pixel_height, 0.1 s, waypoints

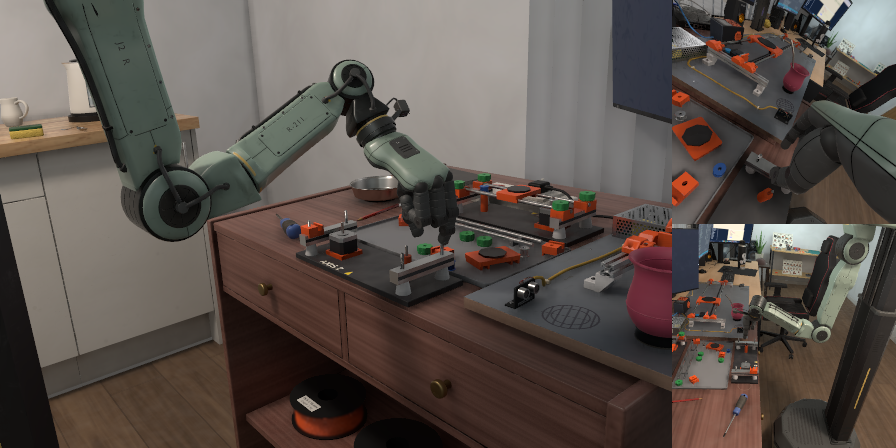R 130 307 929, 11 99 8, 61 0 -79, 21, tips 19 29 148, 20 84 150, 8 53 89, -13 48 80. Base. Camera 412, -2 30 96, 100 6 0

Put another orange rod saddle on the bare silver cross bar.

R464221106502494497501t500500500i500500500m499500499r500500500 B500500501
